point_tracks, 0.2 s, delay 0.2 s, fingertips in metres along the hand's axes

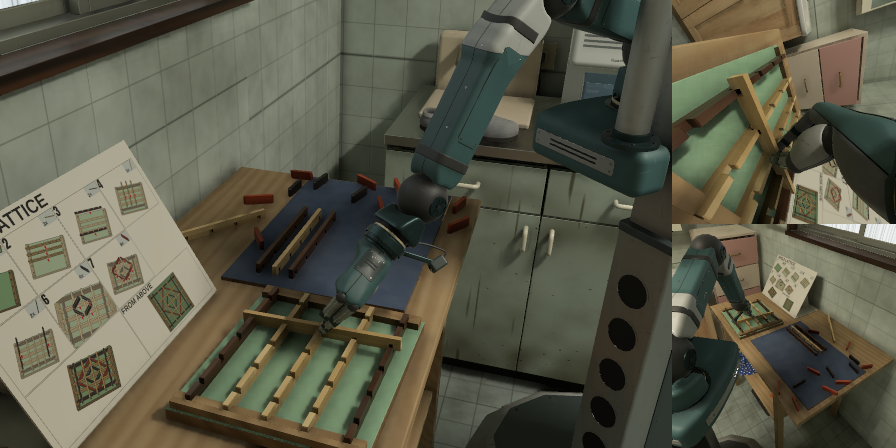R -13 150 1045, -54 67 52, -38 36 -85, 0, tips 15 37 125, 17 55 126, 6 41 63. Base. Camera 662, 1 -89 -45
0: (370.9, 272.1, 0.983)
1: (328.8, 319.1, 1.054)
2: (323.6, 325.4, 1.036)
3 thumb: (0.015, 0.037, 0.125)
4 index: (0.017, 0.055, 0.126)
5 middle: (0.006, 0.041, 0.063)
base: (0.000, 0.000, 0.000)

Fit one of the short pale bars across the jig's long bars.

0: (371.0, 273.6, 0.983)
1: (328.9, 320.4, 1.054)
2: (323.7, 326.7, 1.037)
3 thumb: (0.017, 0.048, 0.121)
4 index: (0.018, 0.045, 0.122)
5 middle: (0.005, 0.041, 0.064)
